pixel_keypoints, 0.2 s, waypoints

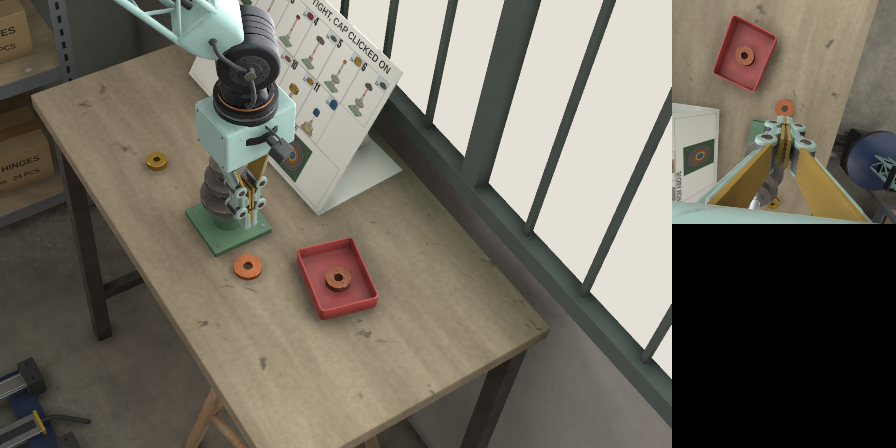R -141 -17 1594, -7 62 78, -80 44 -42, 0. Camera 1379, 7 -62 -78

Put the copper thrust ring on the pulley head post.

R410434519426496523395520513
